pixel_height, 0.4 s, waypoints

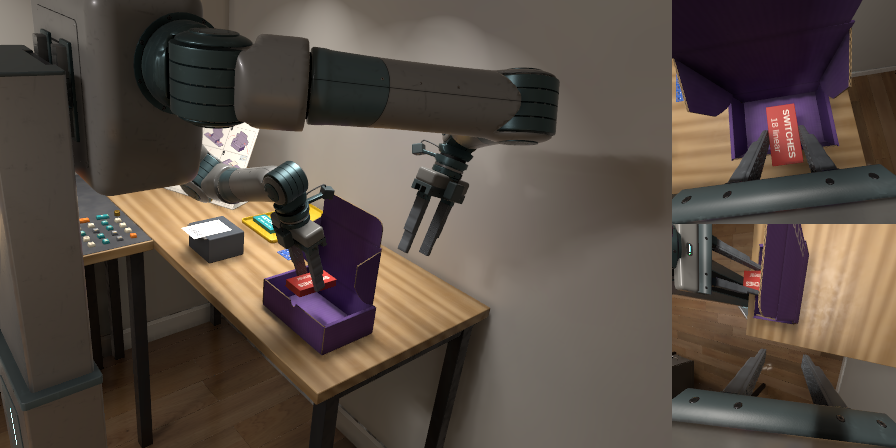R 223 524 1058, -26 94 -21, 73 34 60, 66. L 5 638 1087, 25 94 22, 64 1 -77, 53. Base. Camera 766, 4 42 91, 100 -10 0

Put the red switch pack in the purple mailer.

R414246242500500500500 L325311040499500499499 B500500500
